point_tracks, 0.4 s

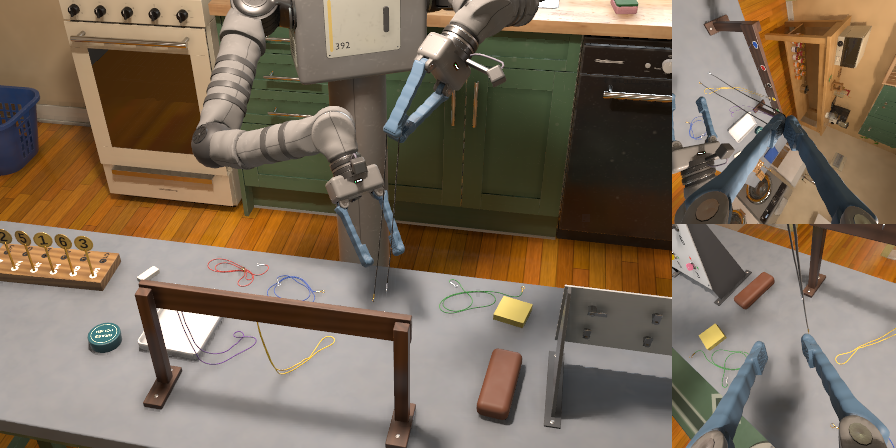R 86 54 1563, 36 93 -10, -89 31 -34, 50. L 97 -149 1345, -57 82 -6, -48 -39 -79, 0. Camera 1965, -5 -80 -60
0: (357.3, 192.7, 1.576)
1: (396.9, 245.7, 1.575)
2: (364.3, 257.8, 1.551)
10: (437.1, 70.4, 1.353)
11: (392.5, 127.4, 1.337)
12: (397.7, 133.4, 1.353)

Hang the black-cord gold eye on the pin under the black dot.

0: (361.9, 196.0, 1.575)
1: (401.7, 248.9, 1.574)
2: (369.1, 261.0, 1.550)
10: (437.1, 70.4, 1.353)
11: (392.4, 127.3, 1.338)
12: (397.6, 133.3, 1.353)
